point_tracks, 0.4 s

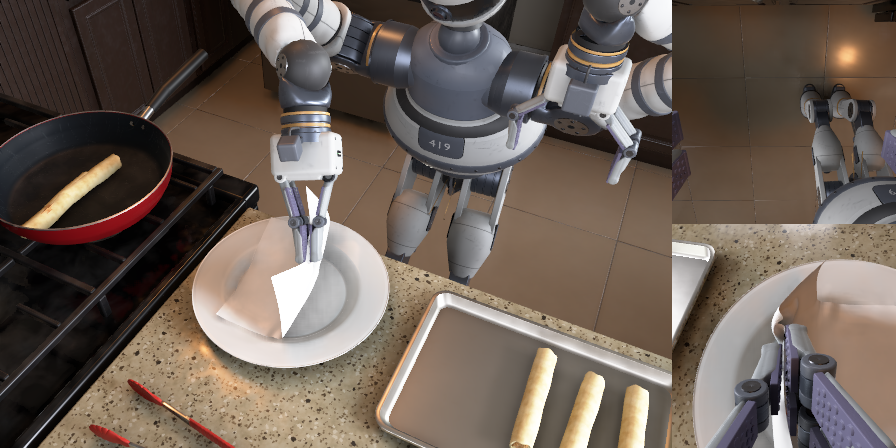R -33 32 811, 3 100 6, -97 2 24, 2. L 296 -85 828, 0 71 70, -89 -32 32, 120. Camera 1606, 0 -71 -70
0: (305.9, 154.4, 0.804)
1: (317.3, 248.0, 0.808)
2: (301.0, 248.1, 0.814)
10: (586.0, 78.7, 0.744)
11: (508.0, 143.8, 0.850)
12: (615.6, 174.0, 0.805)

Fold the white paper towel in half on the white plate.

0: (319.2, 148.2, 0.837)
1: (317.6, 237.9, 0.815)
2: (300.0, 236.8, 0.823)
10: (586.1, 78.7, 0.744)
11: (508.1, 143.9, 0.850)
12: (615.6, 174.1, 0.806)
